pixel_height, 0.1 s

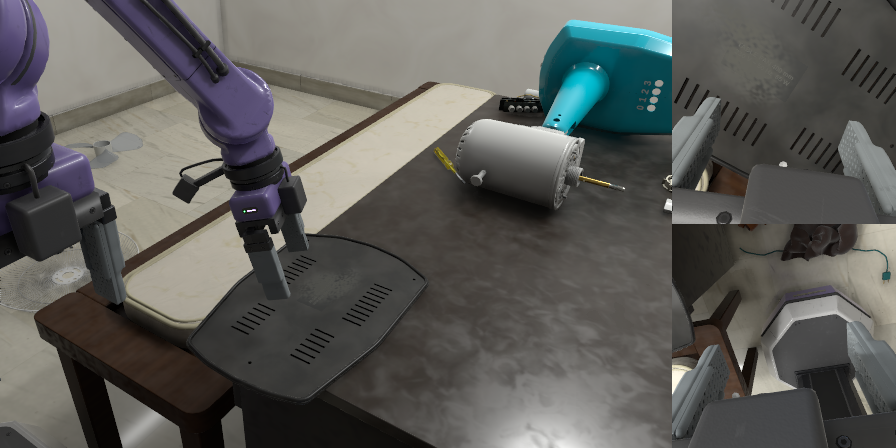R -206 285 324, 0 100 0, -55 0 -84, 94. L -56 429 599, 25 97 -4, -17 0 -98, 94. Camera 489, 1 52 85, 100 -1 0

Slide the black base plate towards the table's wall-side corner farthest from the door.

R048319203 L286269050
